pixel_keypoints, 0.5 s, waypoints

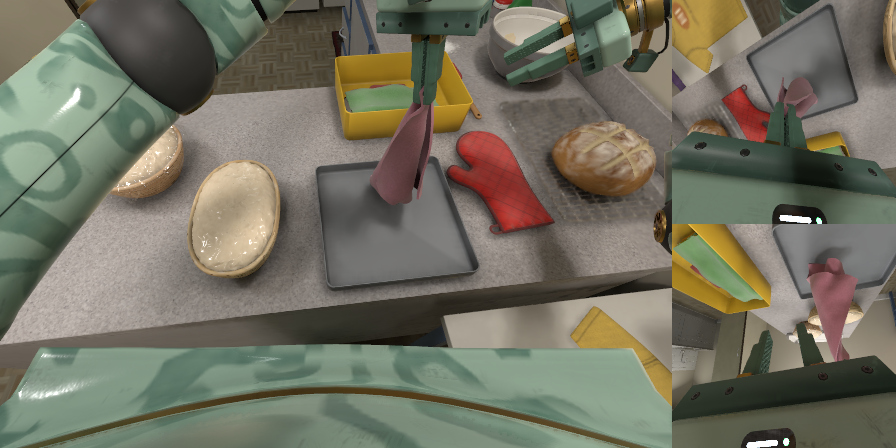R 283 -249 450, -69 17 70, -9 94 -32, 34. L 117 -173 374, 15 65 74, -82 -33 46, 3. Base. Head 0 60. Camera 548, 0 -50 -87

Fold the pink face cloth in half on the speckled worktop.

R773243541668287503674321497 L584097363578275340595271345 B500499500
